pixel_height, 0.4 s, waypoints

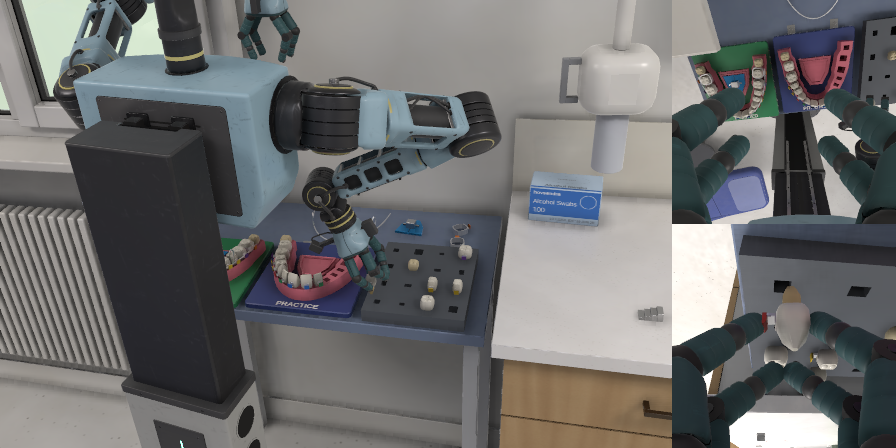R 18 823 1193, 43 90 -7, 18 0 98, 25, tips 18 -19 131, 19 22 131, -19 7 128, -19 -7 127. L -169 432 1471, 0 100 0, 92 0 -40, 50, tips 19 33 131, 19 -33 131, -19 -33 131, -19 33 131. Base. Camera 913, -4 50 86, 100 8 0

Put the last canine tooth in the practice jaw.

R338255105500422499485t500513495i500479492m500492496r500508496 L270051480500500500501t500500500i500499500m500499500r500500500 B500500500
